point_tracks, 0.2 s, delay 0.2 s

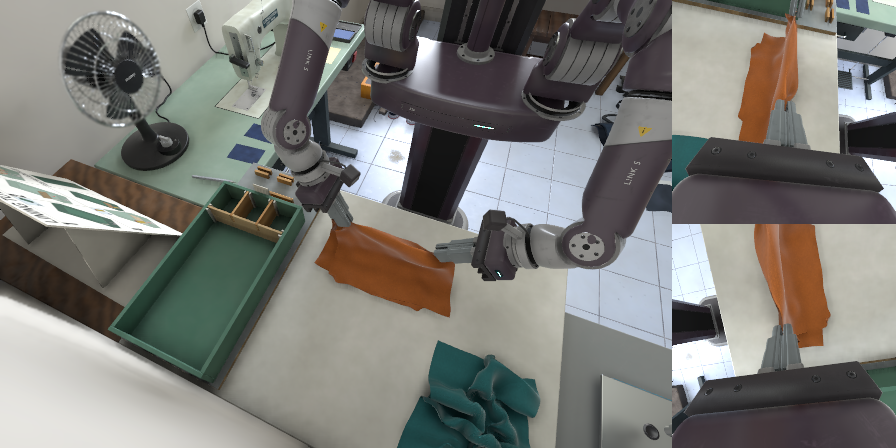R 16 -10 665, 42 64 65, -41 77 -49, 2. L 201 53 613, -65 13 75, 41 -77 49, 3. Base. Camera 657, -4 -54 -84
0: (315.2, 174.4, 0.588)
1: (344.9, 213.7, 0.671)
2: (340.5, 222.1, 0.660)
10: (510.9, 246.5, 0.524)
11: (444.5, 246.7, 0.619)
12: (441.5, 256.7, 0.607)
base: (0.000, 0.000, 0.000)

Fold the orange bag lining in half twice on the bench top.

0: (330.1, 173.3, 0.664)
1: (354.8, 209.0, 0.746)
2: (351.4, 215.7, 0.737)
10: (502.6, 235.6, 0.600)
11: (445.0, 236.8, 0.696)
12: (441.9, 246.6, 0.683)
